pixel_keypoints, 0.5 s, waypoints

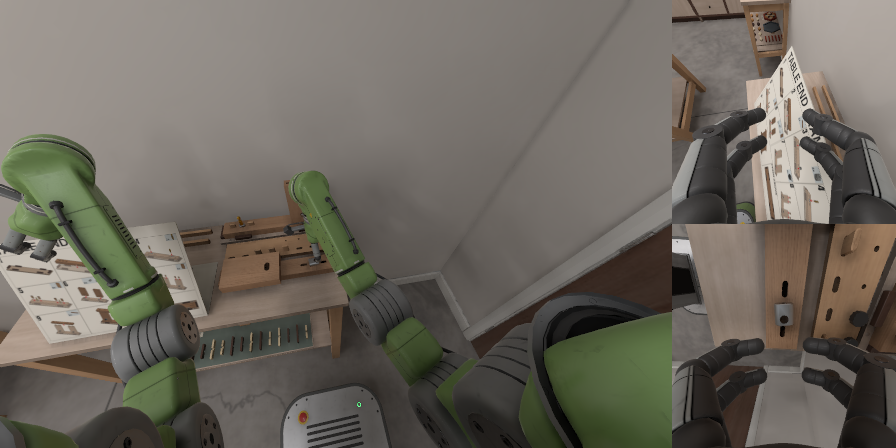R -46 79 717, 7 64 76, -26 -73 64, 37, tips 18 -27 131, 18 27 130, -18 27 130, -18 -27 130. L -585 28 459, -72 43 54, 3 -76 65, 40, tips 19 28 147, 18 -28 146, -18 -28 147, -18 28 147. Base. Camera 1558, 0 -66 -75

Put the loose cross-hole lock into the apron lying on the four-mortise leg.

R481505523488552517483528524t500500500i500500500m500500501r500500501 L209555324227553372204601381t500500500i500500500m500500500r500500500
